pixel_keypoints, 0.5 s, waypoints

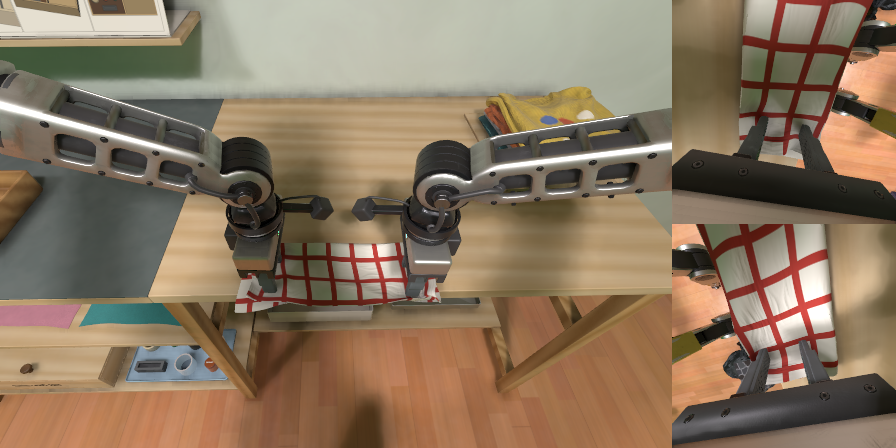R 119 81 519, 0 64 77, 3 -77 64, 41. L -102 75 524, 0 63 77, -3 77 -63, 44. Base. Head 0 50. Camera 1265, 0 -64 -76

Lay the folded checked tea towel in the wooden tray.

R584513493572613490567558497 L416508489427607487434551494 B500500500 E499501
